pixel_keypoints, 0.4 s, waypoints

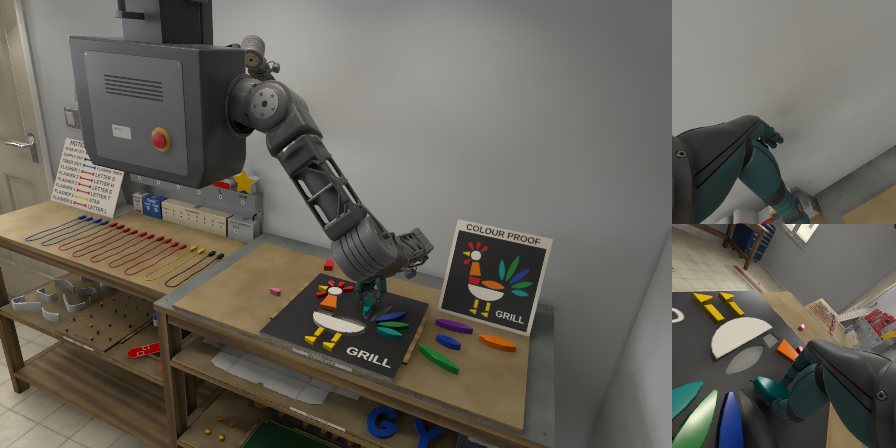R 92 218 1277, -6 88 48, -98 -15 16, 9, tips 15 30 124, 15 63 125, 7 45 63, -10 44 55. L -203 -357 1484, -7 92 38, -41 33 -85, 96, tips 15 12 123, 21 -106 124, 4 -106 125, -13 -107 122. Base. Camera 737, 7 -92 -38

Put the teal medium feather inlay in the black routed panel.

R534566498534619499527618498t501516495i502484495r500500500 L438281500 B500501500
